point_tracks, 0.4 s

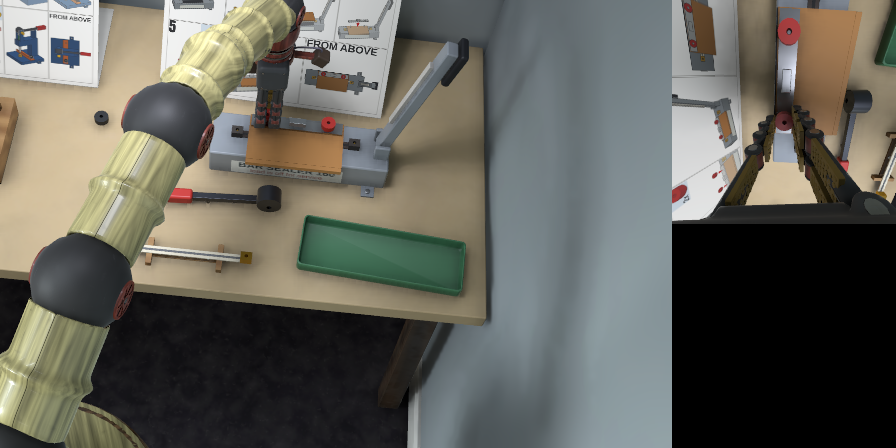R -122 -199 1911, -12 49 86, 3 87 -49, 23. Camera 1665, 11 -49 -86
0: (270.5, 69.2, 1.808)
1: (266.2, 100.9, 1.922)
2: (266.2, 120.8, 1.901)

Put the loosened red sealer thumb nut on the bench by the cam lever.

0: (271.2, 69.8, 1.807)
1: (260.2, 105.1, 1.916)
2: (273.6, 117.4, 1.906)
